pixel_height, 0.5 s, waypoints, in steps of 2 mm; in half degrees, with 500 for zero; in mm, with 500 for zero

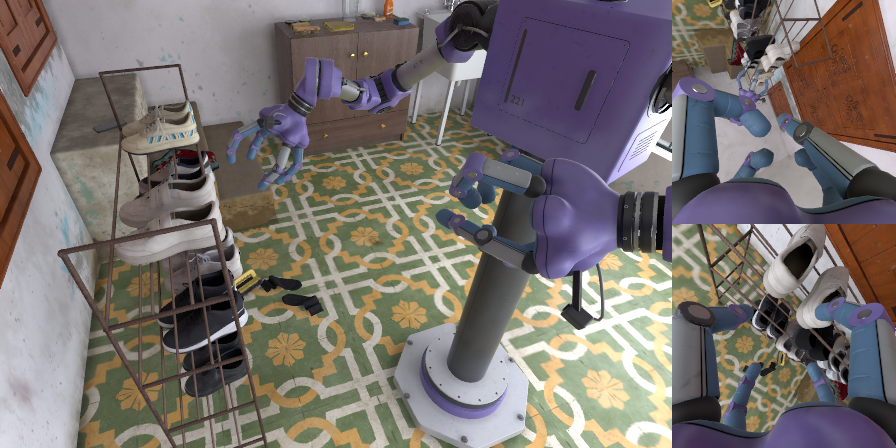R -193 544 877, -58 79 -19, -34 -3 94, 120, tips 0 -70 179, 70 0 179, 0 70 179, -70 0 179. L 151 321 406, -76 38 52, -39 37 -84, 14, tips 0 0 179, 34 0 132, 0 -34 132, -34 0 132. Camera 1562, 1 64 77, 100 -1 0

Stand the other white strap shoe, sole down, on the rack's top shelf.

done
